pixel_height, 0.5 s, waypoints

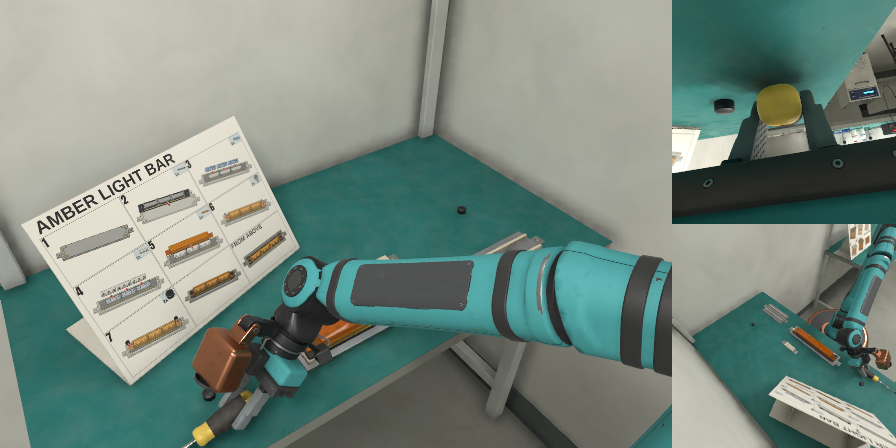R -158 707 432, -57 70 -43, 61 1 -79, 32. Camera 732, 0 63 78, 100 1 0

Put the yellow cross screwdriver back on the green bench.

R235412018500500499497
